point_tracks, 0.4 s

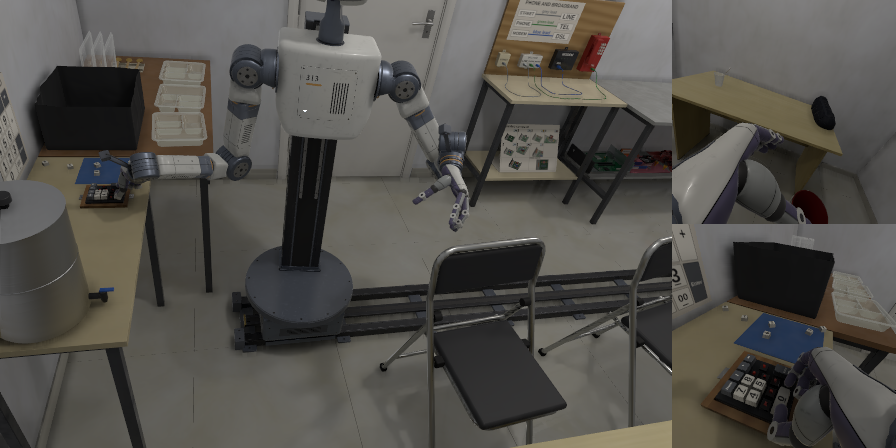R -676 -99 1472, -58 68 45, -21 -66 72, 13, tips 17 27 106, 17 66 107, 6 44 74, -10 40 66, -21 39 59. L 248 -32 1191, -67 73 -14, -65 -48 59, 96, tips 15 12 123, 21 -106 124, 4 -106 125, -13 -107 122, -28 -104 102. Base. Camera 955, 13 -77 -62
0: (131.7, 162.3, 1.419)
1: (116.0, 194.2, 1.460)
2: (117.3, 187.6, 1.485)
3: (0.017, 0.027, 0.106)
4: (0.017, 0.066, 0.107)
5: (0.006, 0.044, 0.074)
6: (-0.010, 0.040, 0.066)
7: (-0.021, 0.039, 0.059)
10: (464.0, 176.0, 1.208)
11: (416.4, 199.7, 1.225)
12: (452.2, 221.3, 1.157)
13: (0.015, 0.012, 0.123)
14: (0.021, -0.106, 0.124)
15: (0.004, -0.106, 0.125)
16: (-0.013, -0.107, 0.122)
17: (-0.028, -0.104, 0.102)
base: (0.000, 0.000, 0.000)

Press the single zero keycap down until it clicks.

0: (131.3, 162.9, 1.420)
1: (115.8, 194.0, 1.464)
2: (116.8, 188.8, 1.483)
3: (0.017, 0.030, 0.106)
4: (0.018, 0.059, 0.108)
base: (0.000, 0.000, -0.001)
